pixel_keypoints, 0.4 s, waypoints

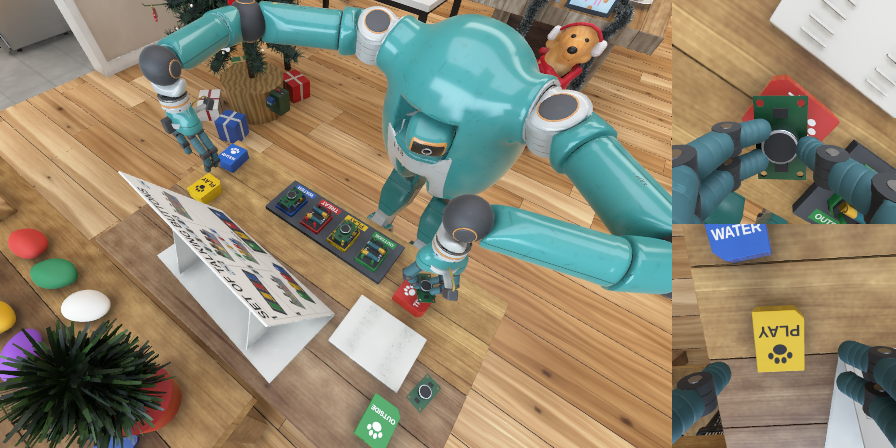R -347 -170 814, -3 58 81, 80 50 -33, 71, tips 0 -45 145, 12 44 146, -12 44 146. L 188 126 673, -4 57 82, -100 -8 1, 17, tips 0 16 145, 12 -17 146, -12 -18 146. Base. Camera 711, 4 -58 -82

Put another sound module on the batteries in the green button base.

R346338500350386501376411498t500500500i500500500m500500500 L561492573545536566555541560t500491497i500509497m500505499 B500500500
